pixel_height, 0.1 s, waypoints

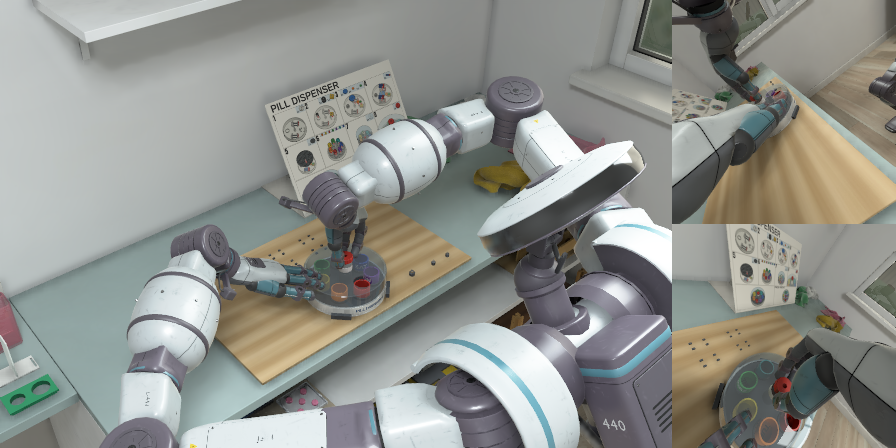R 18 1036 1294, -1 100 0, 45 0 90, 23, tips 22 35 153, 34 77 156, 9 81 155. L -140 1096 1170, 3 100 4, -82 5 -57, 35, tips 72 -128 92, 37 -177 119, 6 -190 125. Base. Camera 1147, 0 59 80, 100 0 0

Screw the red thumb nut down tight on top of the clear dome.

R344255109500507498501t500500500i499500500m500500500 L268316043495499504485i501501500m500519517 B501500500
